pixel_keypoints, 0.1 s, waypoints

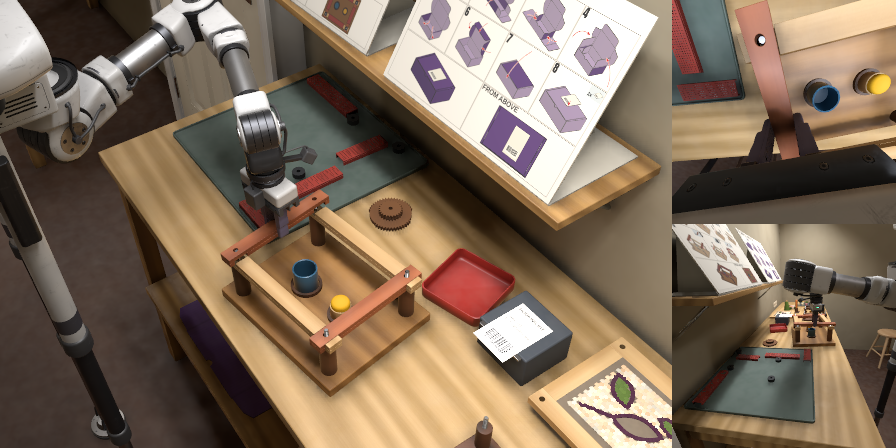R -112 2 1543, 8 71 70, 66 49 -57, 27. Base. Camera 2018, -4 -71 -70

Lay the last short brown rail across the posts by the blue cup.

R430434504436501499443509509 B499500500
